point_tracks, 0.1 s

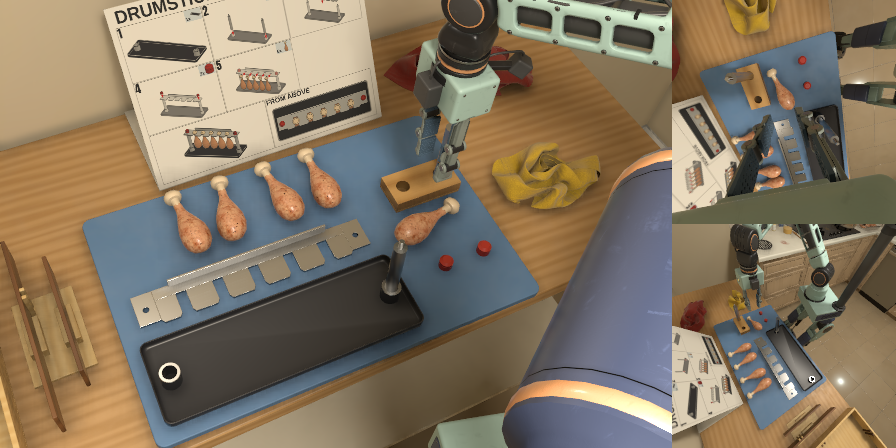R 141 -97 1083, -7 57 82, 42 76 -49, 40. Base. Camera 1037, 6 -56 -82
0: (450.6, 94.6, 0.984)
1: (424.2, 139.4, 1.097)
2: (444.8, 169.8, 1.068)
base: (0.000, 0.000, 0.000)

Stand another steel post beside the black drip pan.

0: (462.1, 68.9, 1.014)
1: (435.3, 114.6, 1.127)
2: (455.6, 143.6, 1.098)
